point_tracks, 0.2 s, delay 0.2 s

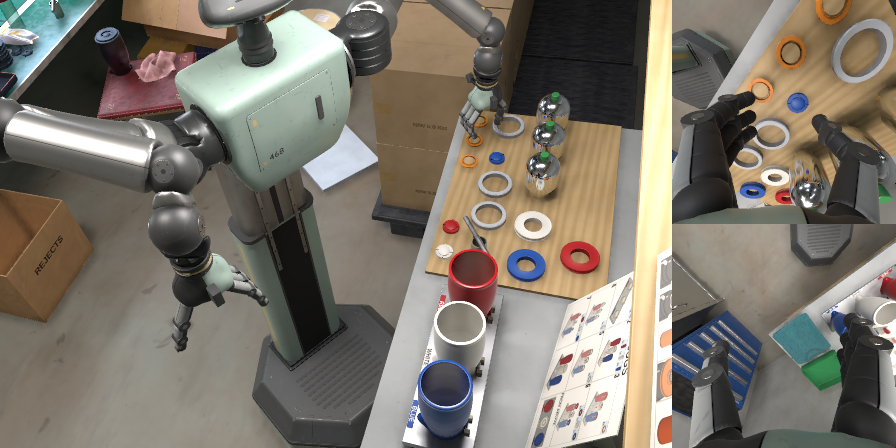R -194 152 1127, 11 63 77, 78 -54 33, 126, tips 0 -75 145, 23 74 147, 0 74 147, -23 74 147. L 429 -288 1977, 12 64 76, 94 -33 13, 66, tips 0 43 145, 23 -41 147, 0 -41 147, -23 -41 146. Base. Camera 2300, -12 -63 -76
0: (197.9, 273.6, 1.034)
1: (179.8, 341.5, 1.103)
2: (253.5, 290.0, 1.150)
3: (0.000, -0.075, 0.145)
4: (0.023, 0.074, 0.147)
5: (0.000, 0.074, 0.147)
6: (-0.023, 0.074, 0.147)
10: (485.1, 91.2, 1.886)
11: (496.4, 119.3, 1.983)
12: (469.6, 128.4, 1.971)
13: (0.000, 0.043, 0.145)
14: (0.023, -0.041, 0.147)
15: (0.000, -0.041, 0.147)
16: (-0.023, -0.041, 0.146)
base: (0.000, 0.000, 0.000)

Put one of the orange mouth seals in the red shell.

0: (198.0, 273.1, 1.034)
1: (179.8, 341.2, 1.102)
2: (253.5, 289.6, 1.150)
10: (481.7, 80.2, 1.981)
11: (493.0, 107.2, 2.078)
12: (467.5, 116.3, 2.066)
13: (0.000, 0.042, 0.145)
